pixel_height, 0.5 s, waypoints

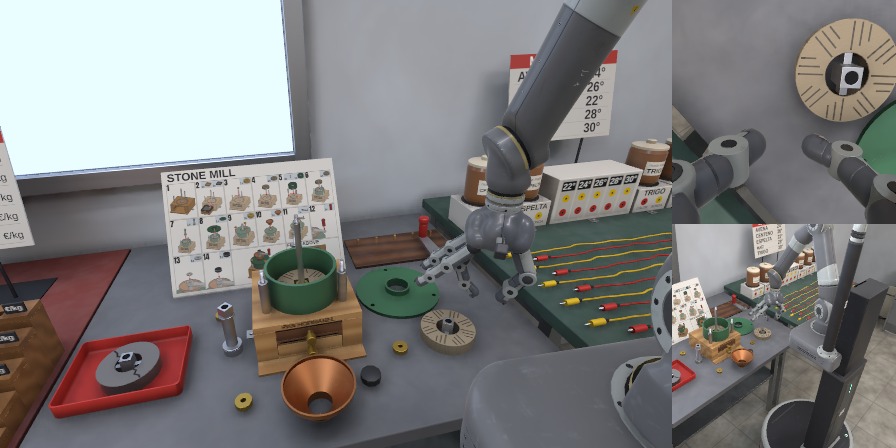R 279 437 583, 0 100 0, -92 0 40, 28, tips 0 -27 176, 30 124 158, 0 25 178, -30 125 157. Base. Camera 533, -1 44 90, 100 3 0

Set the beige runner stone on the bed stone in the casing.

R450298091499497500501t500500500i500501499m500500500r500500500 B500500500
